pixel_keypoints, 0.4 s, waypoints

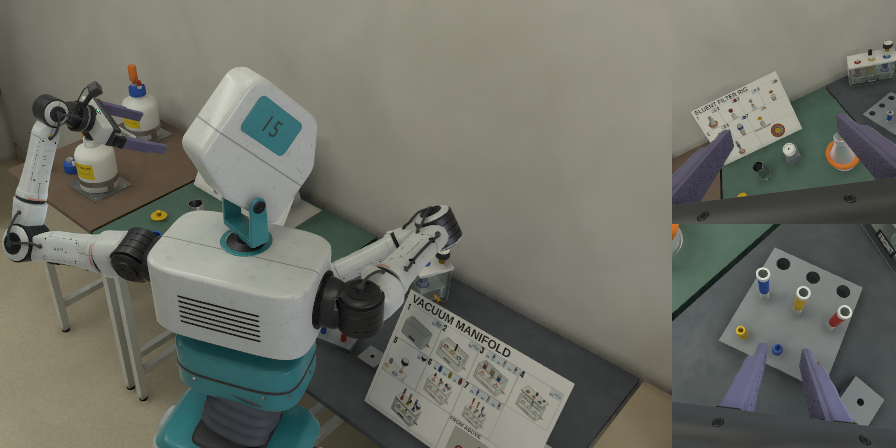R -27 241 1930, 7 41 91, 99 11 -13, 40. L -458 -225 1842, 64 9 77, 55 64 -53, 128. Base. Camera 1416, 2 -81 -59

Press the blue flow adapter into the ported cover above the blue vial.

R479622498473641499496646498 L271348500 B500500500
